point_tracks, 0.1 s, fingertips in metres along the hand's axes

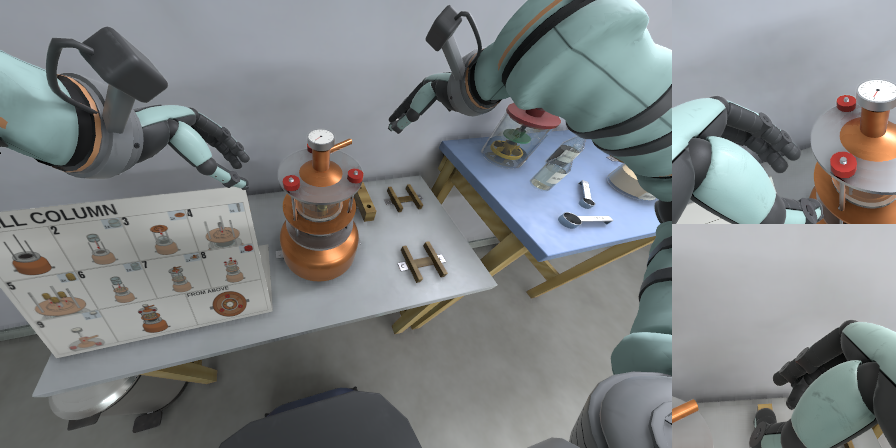R 95 -163 366, -60 35 72, 30 -74 60, 20, tips 15 24 98, 14 66 108, 4 47 91. L -120 -67 274, 49 38 78, 32 76 -57, 31, tips 13 -17 104, 20 -61 106, 5 -61 105. Base. Head -14 37. Camera 525, 6 -62 -79
0: (469.0, 58.4, 0.280)
1: (391.5, 128.7, 0.354)
2: (394.9, 117.3, 0.378)
3 thumb: (0.015, 0.024, 0.098)
4 index: (0.014, 0.066, 0.108)
5 middle: (0.004, 0.047, 0.091)
10: (112.6, 82.6, 0.180)
11: (238.5, 182.0, 0.260)
12: (235.7, 155.8, 0.289)
13 thumb: (0.013, -0.017, 0.104)
14 index: (0.020, -0.061, 0.106)
15 middle: (0.005, -0.061, 0.105)
base: (0.000, 0.000, 0.000)
head: (-0.245, 0.647)

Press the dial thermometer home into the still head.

0: (469.2, 58.2, 0.280)
1: (388.7, 138.5, 0.336)
2: (397.4, 109.4, 0.397)
3 thumb: (0.013, -0.009, 0.104)
4 index: (0.018, 0.088, 0.104)
5 middle: (0.004, 0.089, 0.105)
10: (112.9, 82.6, 0.180)
11: (238.8, 182.1, 0.260)
12: (235.9, 155.8, 0.289)
13 thumb: (0.014, -0.016, 0.105)
head: (-0.245, 0.649)
